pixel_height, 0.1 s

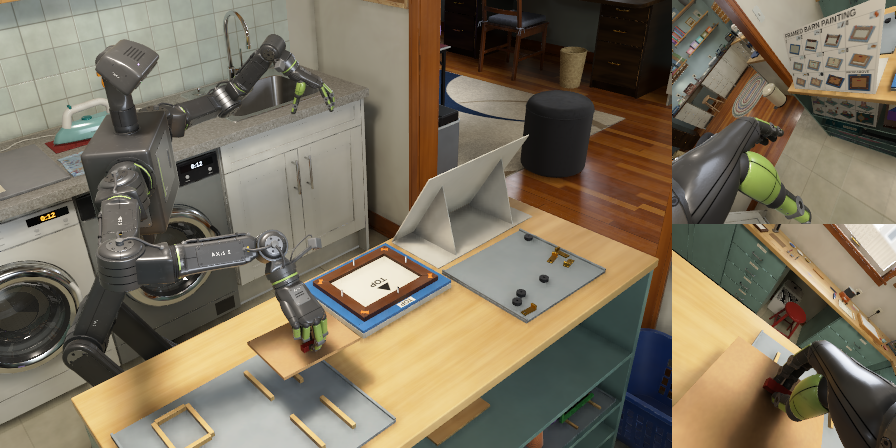R -103 921 1090, 0 100 0, 62 0 -78, 8, tips 15 34 124, 23 58 126, 5 57 125, -10 42 56, -22 42 51. L -116 730 1971, 0 100 0, -100 0 -7, 96, tips 15 12 123, 21 -106 124, 4 -106 125, -13 -107 122, -28 -104 102. Base. Camera 1061, -3 50 86, 100 6 0

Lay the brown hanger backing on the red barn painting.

R325323140500500500492t503528487i498485494m500487493r500500500l501499501 L311108331500500500500 B500500500
